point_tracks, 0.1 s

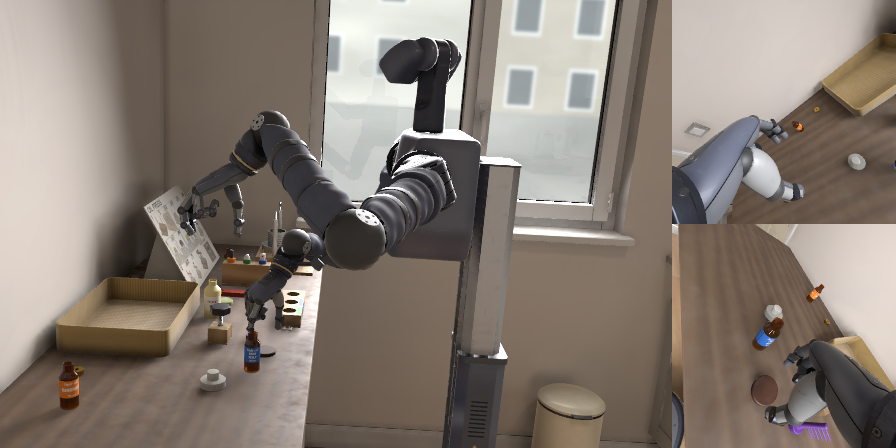R -173 253 1636, -5 98 22, -72 11 -69, 46, tips 15 5 125, 15 88 126, 6 43 74, -10 40 66, -22 39 60. L -233 9 1293, -5 97 22, 100 6 -3, 73, tips 15 -3 125, 24 -91 126, 7 -91 125, -10 -40 66, -22 -39 60. Base. Camera 682, 6 -97 -22
0: (265.2, 280.2, 1.610)
1: (274.3, 324.6, 1.659)
2: (252.8, 330.6, 1.613)
3: (0.015, 0.005, 0.125)
4: (0.015, 0.088, 0.126)
5: (0.006, 0.043, 0.074)
6: (-0.010, 0.040, 0.066)
7: (-0.022, 0.039, 0.060)
10: (213.9, 165.7, 1.267)
11: (237.3, 229.2, 1.292)
12: (189.2, 226.4, 1.295)
13: (0.015, -0.003, 0.125)
14: (0.024, -0.091, 0.126)
15: (0.007, -0.091, 0.125)
16: (-0.010, -0.040, 0.066)
17: (-0.022, -0.039, 0.060)
base: (0.000, 0.000, 0.000)

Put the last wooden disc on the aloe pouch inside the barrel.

0: (265.7, 288.0, 1.614)
1: (274.4, 331.9, 1.663)
2: (253.1, 338.1, 1.617)
4: (0.015, 0.089, 0.126)
6: (-0.010, 0.041, 0.065)
7: (-0.021, 0.040, 0.059)
10: (214.0, 165.5, 1.267)
11: (237.5, 229.1, 1.292)
12: (189.1, 226.2, 1.295)
13: (0.015, -0.002, 0.125)
17: (-0.021, -0.039, 0.059)
